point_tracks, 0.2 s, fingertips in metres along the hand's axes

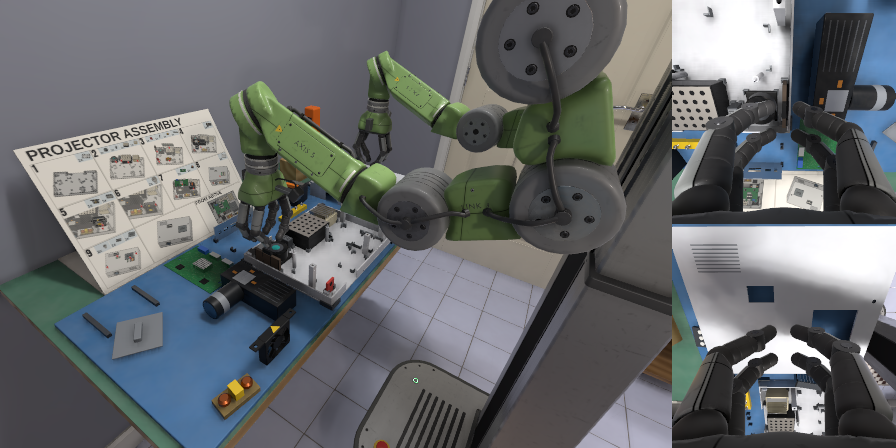R 105 -192 1024, -7 84 53, 86 32 -40, 14, tips 18 -15 146, 18 15 146, -18 16 146, -18 -15 146. L -144 24 699, -6 84 55, -55 43 -71, 18, tips 18 17 146, 18 -17 147, -18 -17 147, -18 16 146. Base. Camera 506, 6 -84 -53
0: (374.8, 119.9, 0.960)
1: (364.6, 158.4, 1.031)
2: (374.7, 161.2, 1.017)
3 thumb: (0.018, -0.015, 0.146)
4 index: (0.018, 0.015, 0.146)
5 middle: (-0.018, 0.016, 0.146)
6 ring: (-0.018, -0.015, 0.146)
10: (262.0, 182.2, 0.633)
11: (259.0, 238.7, 0.685)
12: (271.8, 230.5, 0.712)
13 thumb: (0.018, 0.017, 0.146)
14 index: (0.018, -0.017, 0.147)
15 middle: (-0.018, -0.017, 0.147)
16 ring: (-0.018, 0.016, 0.146)
base: (0.000, 0.000, 0.000)

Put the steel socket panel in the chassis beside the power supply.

0: (374.9, 119.9, 0.960)
1: (364.7, 158.4, 1.030)
2: (374.8, 161.2, 1.017)
5 middle: (-0.018, 0.016, 0.147)
6 ring: (-0.018, -0.016, 0.146)
10: (259.6, 180.7, 0.639)
11: (257.7, 236.9, 0.691)
12: (269.3, 228.3, 0.719)
13 thumb: (0.018, 0.016, 0.146)
15 middle: (-0.018, -0.016, 0.147)
16 ring: (-0.018, 0.017, 0.146)
base: (0.000, 0.000, 0.001)
